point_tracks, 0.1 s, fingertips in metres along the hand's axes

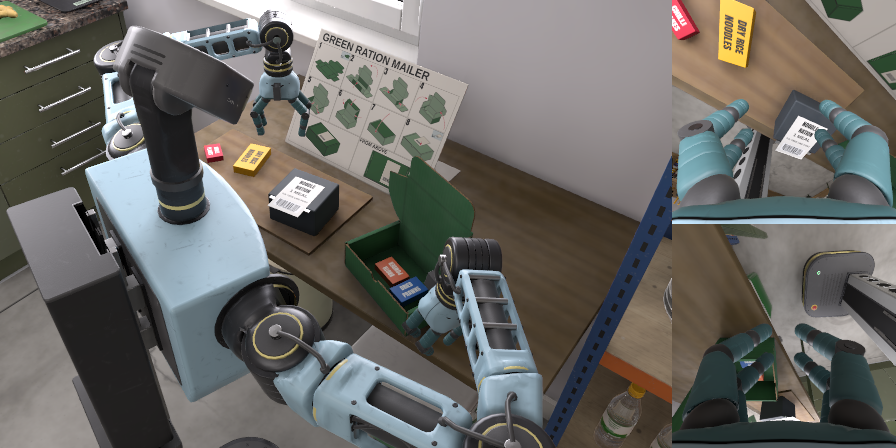R 160 184 1028, -12 60 79, -85 35 -39, 23, tips 19 -20 131, 19 19 131, -19 19 131, -19 -20 131. L -118 -216 1371, 0 74 67, 100 3 -4, 73, tips 19 44 130, 19 -45 131, -19 -44 131, -19 45 131. Base. Camera 1815, 1 -74 -68
0: (450.9, 297.7, 0.933)
1: (441.9, 328.9, 1.036)
2: (421.3, 339.7, 1.020)
3 thumb: (0.019, -0.020, 0.131)
4 index: (0.019, 0.019, 0.131)
5 middle: (-0.019, 0.019, 0.131)
6 ring: (-0.019, -0.020, 0.131)
10: (278.1, 75.6, 1.291)
11: (302.3, 125.4, 1.369)
12: (260.3, 124.2, 1.373)
13 thumb: (0.019, 0.044, 0.130)
14 index: (0.019, -0.045, 0.131)
15 middle: (-0.019, -0.044, 0.131)
16 ring: (-0.019, 0.045, 0.131)
base: (0.000, 0.000, 0.000)

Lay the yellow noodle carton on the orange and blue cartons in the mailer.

0: (450.7, 297.5, 0.933)
1: (441.7, 328.7, 1.037)
2: (421.0, 339.6, 1.020)
5 middle: (-0.019, 0.020, 0.131)
6 ring: (-0.019, -0.019, 0.131)
10: (259.5, 74.5, 1.345)
11: (282.9, 124.1, 1.419)
12: (243.7, 119.1, 1.432)
13 thumb: (0.019, 0.045, 0.130)
15 middle: (-0.019, -0.045, 0.131)
